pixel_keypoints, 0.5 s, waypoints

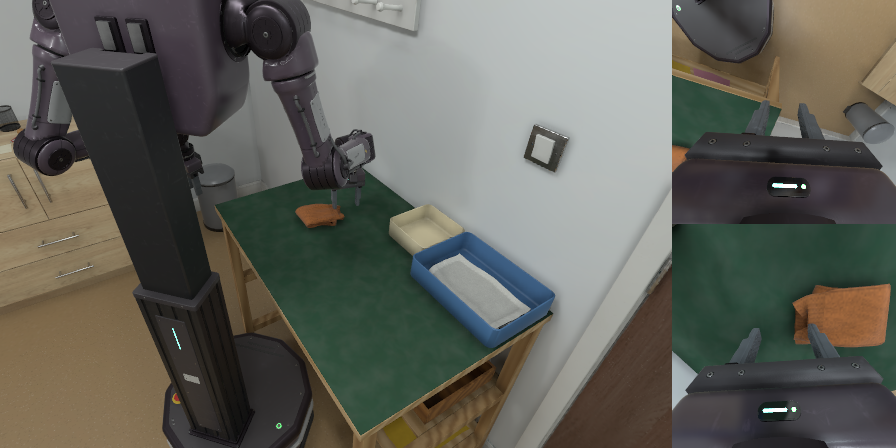R 33 -69 1339, -1 79 61, -96 16 -23, 68. L -463 -117 1310, 2 74 67, -73 -44 52, 41. Base. Camera 803, 1 -79 -61

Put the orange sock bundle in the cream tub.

R498411474510457475485463475 L349398500 B500500500
